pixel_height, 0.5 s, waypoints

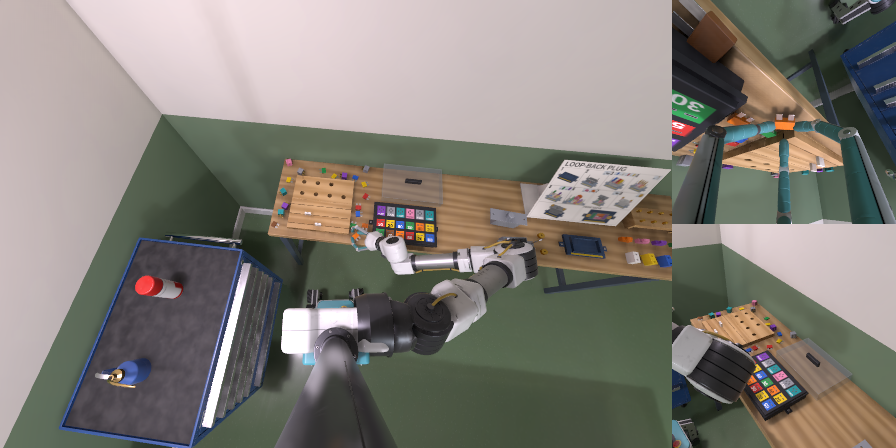R 83 1114 381, -45 77 46, -89 -33 -32, 27, tips 0 -21 199, 18 12 199, -14 8 198. Base. Camera 1136, 0 93 36, 100 0 0

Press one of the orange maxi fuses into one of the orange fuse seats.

R364216056513440531485t500503499i497494499m500500500 B500500500
